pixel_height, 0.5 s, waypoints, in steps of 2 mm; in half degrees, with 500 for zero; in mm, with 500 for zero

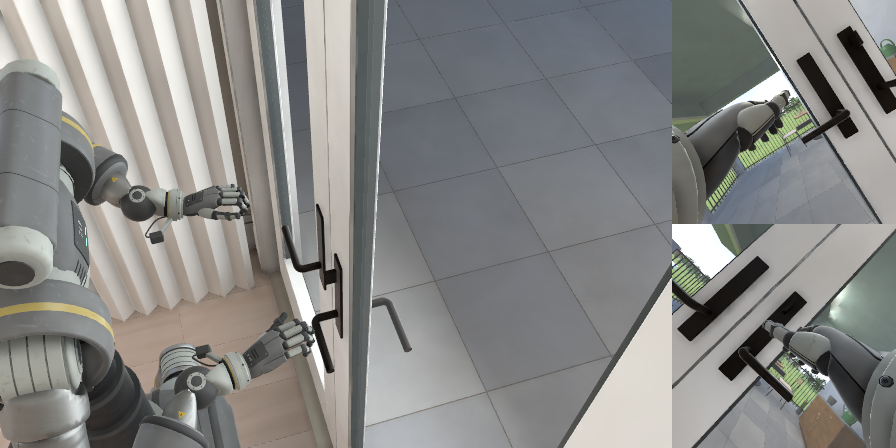R -82 1133 630, 66 67 34, 57 -74 37, 0, tips 63 65 78, 19 74 99, 4 74 97, -11 68 92, -27 59 78. L -218 1128 917, 70 71 -5, -71 68 -18, 0, tips 54 -80 67, 20 -68 88, 4 -70 93, -11 -66 89, -27 -57 77. Camera 2103, -1 78 63, 100 1 0

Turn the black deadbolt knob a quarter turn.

R297344485500500500581t450424525i499515506m499516508r500521511l502529507 L236221488498500500500t500499500i500500500m500499500r500499500l500499500
